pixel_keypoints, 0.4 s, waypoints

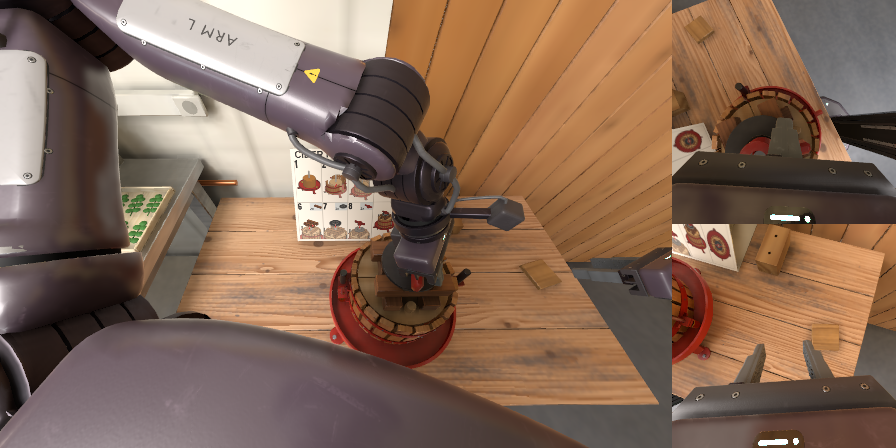R 535 93 470, -19 14 97, 92 -32 23, 50. L 164 87 369, 40 70 60, -49 71 -51, 0. Base. Camera 1382, 0 -58 -81

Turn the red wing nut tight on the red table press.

R848570499741573499763555499 L579505496 B500500500
